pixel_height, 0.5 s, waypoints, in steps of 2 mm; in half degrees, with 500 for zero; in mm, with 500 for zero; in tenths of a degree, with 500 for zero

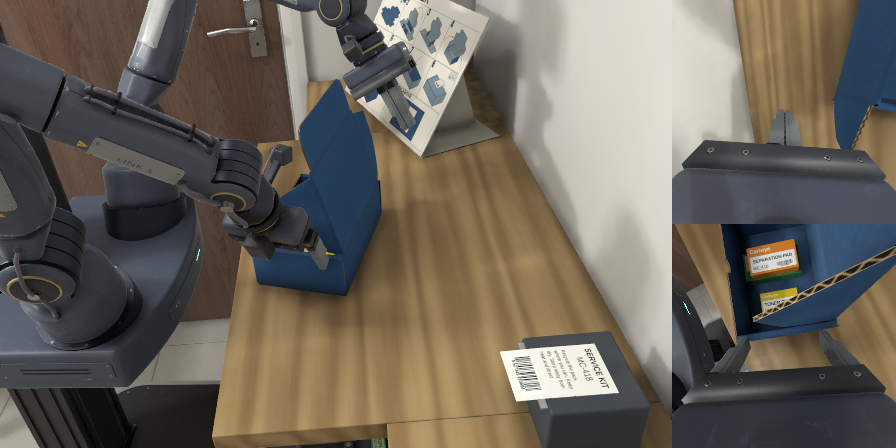R -121 575 767, 17 89 43, 93 0 -37, 100. L 80 481 996, 43 83 -35, -84 51 18, 0. Base. Camera 1507, -5 56 82, 100 8 0

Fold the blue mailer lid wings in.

R283248469500491499470 L404122511497501509505 B500500500
